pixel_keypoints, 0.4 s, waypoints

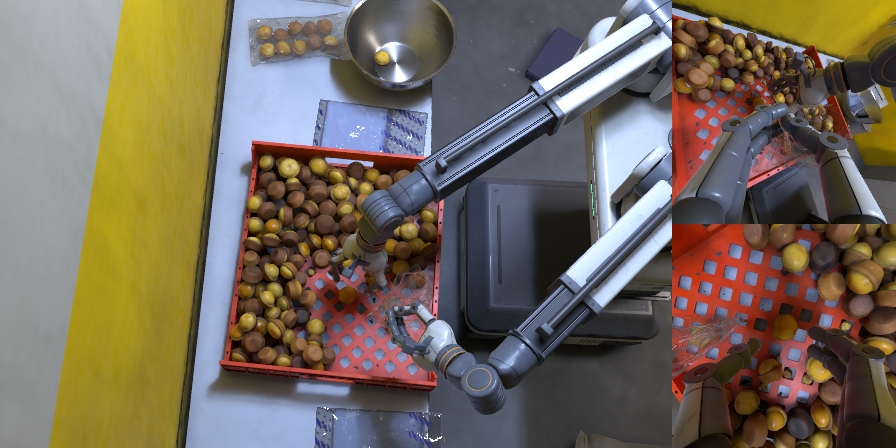R 38 122 1644, -20 59 78, -84 -51 17, 53, tips 0 -36 146, 12 34 147, -12 34 147. L 117 171 1473, -53 -43 73, 40 -89 -23, 0, tips 0 3 146, 12 -4 148, -12 -4 148. Camera 1664, 1 -33 -94

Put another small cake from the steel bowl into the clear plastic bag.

R524558525524615524498591523t500500499i500500500m500500500 Lt500490495i500510495m500510495
